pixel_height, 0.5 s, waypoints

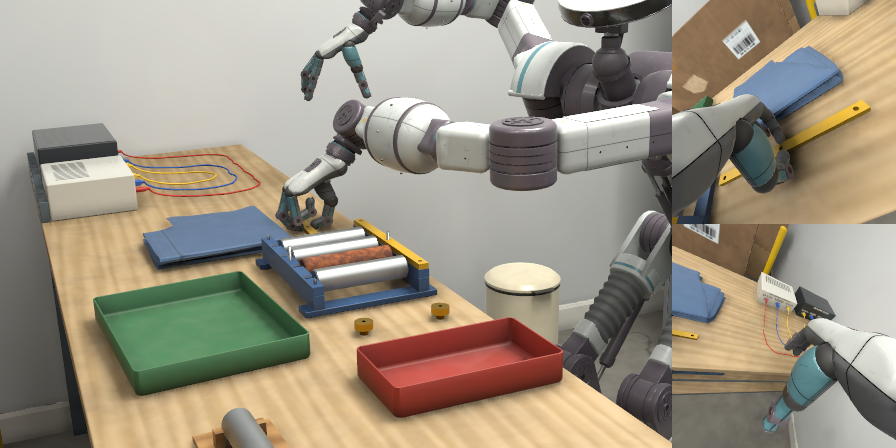R -12 339 2268, 0 100 0, -100 0 10, 119, tips 21 -14 152, 30 130 154, 6 130 155. L -84 575 1881, 0 100 -1, 94 1 35, 4, tips 24 -41 133, 28 -75 135, 9 -56 78. Base. Camera 575, -1 29 96, 100 4 0

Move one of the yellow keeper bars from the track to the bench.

R336092236t500500500 L307231000500500500515t500510501i498491500m500500507 B500500500
